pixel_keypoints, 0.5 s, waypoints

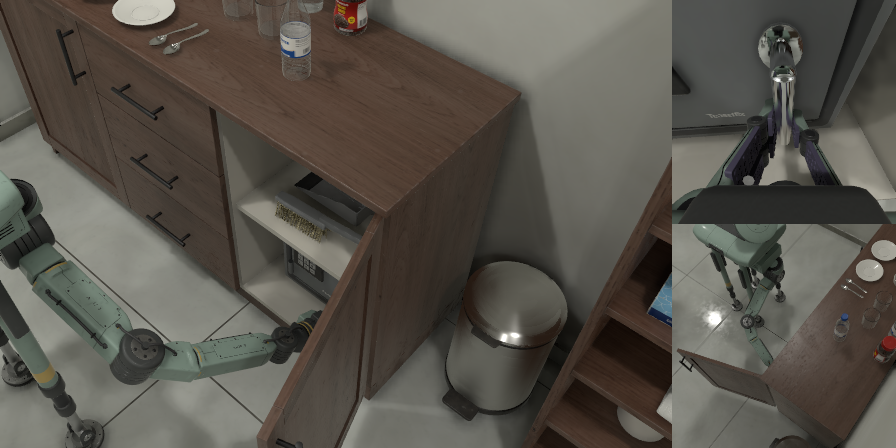R 18 246 1881, 62 -20 76, 71 56 -43, 16. Camera 1749, 2 -66 -75

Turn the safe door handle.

R475651499493613499497622508
